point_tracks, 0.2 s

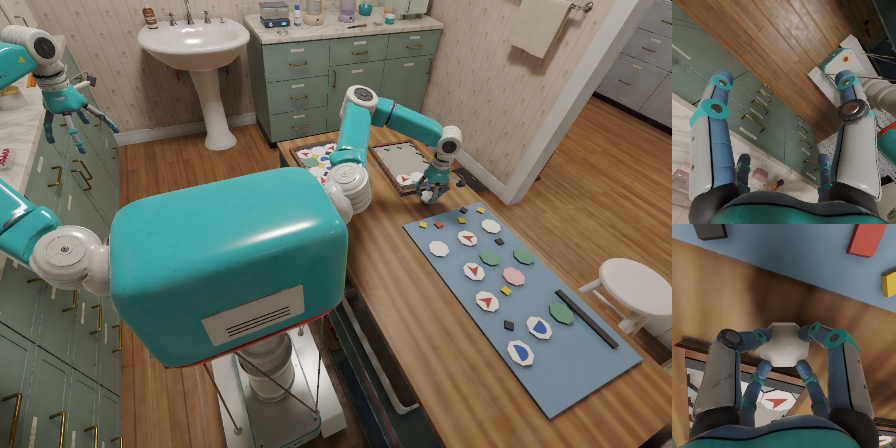R 326 -104 1109, -6 68 73, -99 -10 1, 43, tips 0 -27 123, 29 0 123, 0 30 123, -30 0 123. L -659 -235 833, -6 68 73, 91 -27 32, 126, tips 0 73 123, 73 0 123, 0 -73 123, -73 0 123. Base. Camera 768, 6 -67 -74
0: (439.2, 165.2, 1.021)
1: (437.9, 194.1, 1.108)
2: (419.7, 192.2, 1.109)
3: (0.000, -0.027, 0.123)
4: (0.029, 0.000, 0.123)
5: (0.000, 0.030, 0.123)
6: (-0.030, 0.000, 0.123)
10: (56.0, 87.9, 0.745)
11: (114.4, 128.4, 0.856)
12: (49.4, 138.3, 0.809)
13: (0.000, 0.073, 0.123)
14: (0.073, 0.000, 0.123)
15: (0.000, -0.073, 0.123)
16: (-0.073, 0.000, 0.123)
base: (0.000, 0.000, 0.000)

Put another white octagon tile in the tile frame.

0: (433.8, 154.3, 1.025)
1: (430.9, 184.2, 1.111)
2: (417.1, 182.2, 1.114)
3: (0.000, -0.008, 0.114)
4: (0.001, 0.000, 0.110)
5: (0.000, 0.000, 0.109)
6: (-0.001, 0.000, 0.110)
10: (56.0, 88.0, 0.745)
11: (114.4, 128.4, 0.857)
12: (49.5, 138.4, 0.810)
